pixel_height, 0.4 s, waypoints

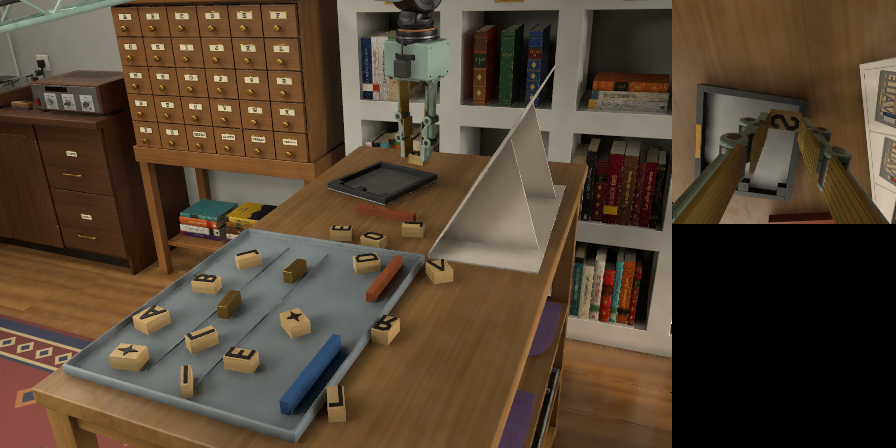R 157 448 1408, -1 100 -1, 73 0 -69, 41. Camera 533, -2 41 91, 100 6 0

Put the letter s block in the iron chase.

R416148082501500499496
